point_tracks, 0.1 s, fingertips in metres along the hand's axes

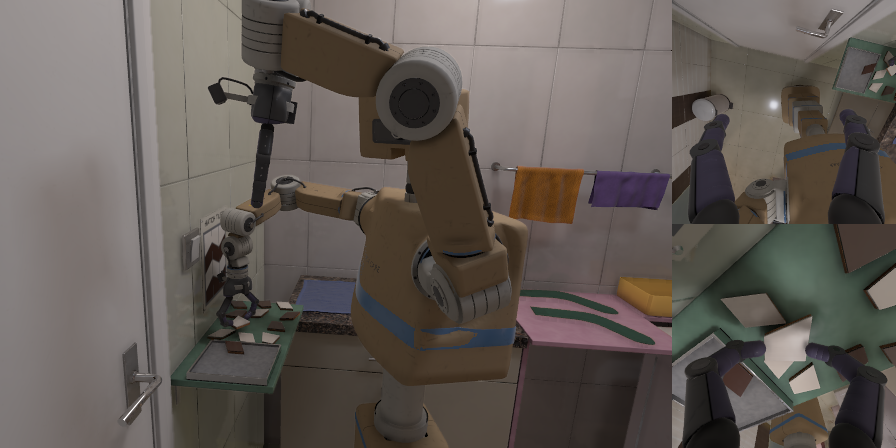R -287 292 1223, -4 97 22, 64 -14 75, 42, tips 0 -27 131, 0 31 131. L -115 -51 614, -18 96 19, -17 -22 96, 126, tips 0 75 146, 0 -74 147. Base. Camera 604, 4 -97 -22
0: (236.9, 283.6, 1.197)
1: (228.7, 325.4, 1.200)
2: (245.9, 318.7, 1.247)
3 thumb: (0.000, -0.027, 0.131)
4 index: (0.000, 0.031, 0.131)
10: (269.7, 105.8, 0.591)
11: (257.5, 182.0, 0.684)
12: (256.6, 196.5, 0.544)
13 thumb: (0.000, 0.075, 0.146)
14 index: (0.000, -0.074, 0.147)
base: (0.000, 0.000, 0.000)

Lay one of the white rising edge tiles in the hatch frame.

0: (230.9, 288.8, 1.159)
1: (223.1, 329.5, 1.177)
2: (239.9, 327.2, 1.194)
3 thumb: (0.000, -0.023, 0.129)
4 index: (0.000, 0.022, 0.129)
10: (269.7, 105.8, 0.590)
11: (257.5, 182.1, 0.684)
12: (256.6, 196.6, 0.543)
